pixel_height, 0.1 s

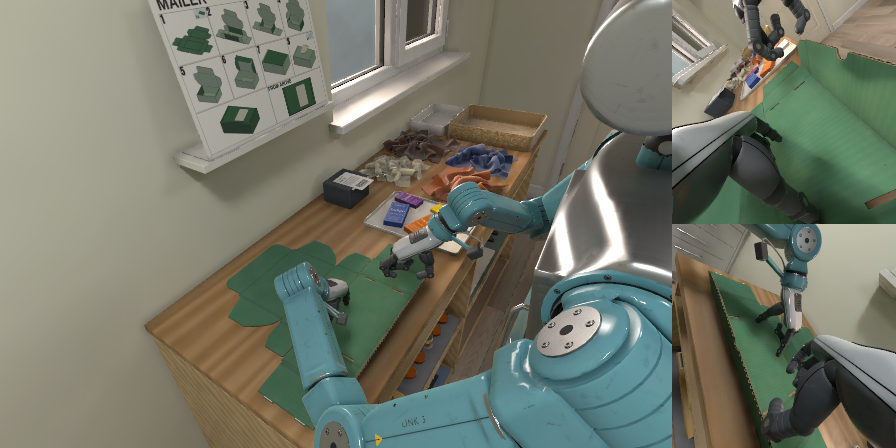R 125 601 626, -5 100 4, -100 -5 4, 26, tips 17 18 107, 16 76 107, 6 43 74. L -37 673 581, -1 100 1, -43 0 -90, 68, tips 15 10 123, 15 -103 124, 6 -44 74. Base. Camera 686, -3 58 82, 100 6 0

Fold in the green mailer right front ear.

R415274089504487504501t500500500i499500501m499500500 L336323000499500499485t501482503i501514504m500500499 B500500500
